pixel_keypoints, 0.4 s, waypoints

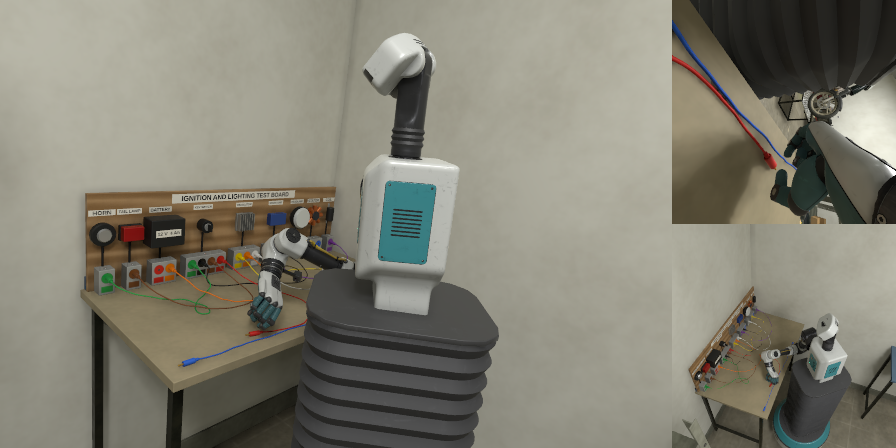R -213 263 1110, -58 80 -16, 56 25 -79, 10, tips 18 30 106, 17 65 108, 6 44 74, -10 40 66, -21 39 60. Base. Camera 555, 12 -97 -22

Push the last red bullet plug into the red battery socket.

R444610505415664501419669507t500504500i501494499m500500500r500500500l500500500 B500500500
